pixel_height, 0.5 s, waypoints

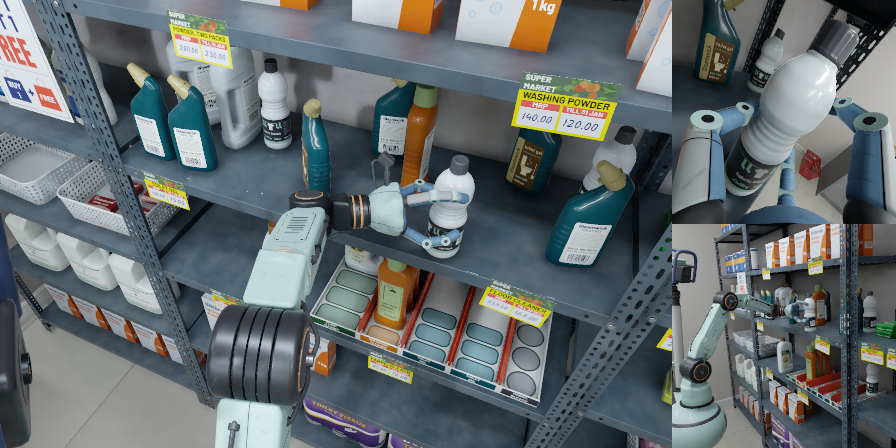R 204 570 647, 100 0 9, 9 0 -100, 77, tips 0 -37 148, 41 31 147, -41 31 147. Base. Camera 1071, 0 69 72, 100 0 0

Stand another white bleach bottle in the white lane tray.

R450198514497500499485t500528490i490485498m509485499 B500500500
